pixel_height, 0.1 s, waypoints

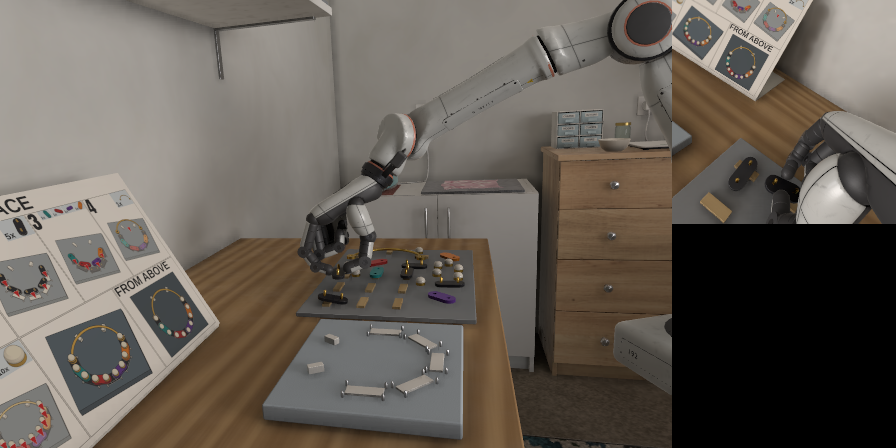R -15 295 884, -2 98 -20, -100 0 7, 6, tips 25 46 154, 26 85 156, 9 62 91, -14 59 81, -31 59 73. Base. Camera 334, -1 22 98, 100 6 0

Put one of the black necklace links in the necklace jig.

R340271071500468499494t501507497i501493497m500501498r499502499l501500500 B500501500
